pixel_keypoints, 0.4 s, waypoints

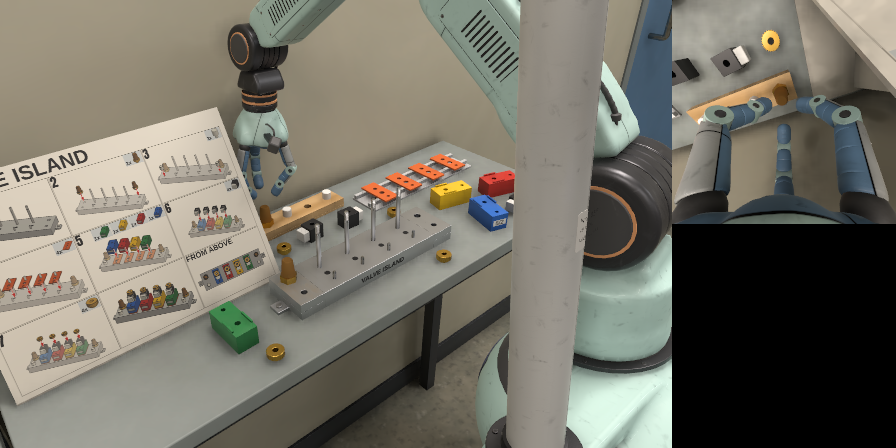R -135 -67 1013, -4 87 49, -99 -11 12, 33, tips 0 -24 147, 21 12 147, -21 12 147. Base. Camera 586, -3 -84 -54

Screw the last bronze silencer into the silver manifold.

R427383524444475523413471524i500500500m500500500 B500500500
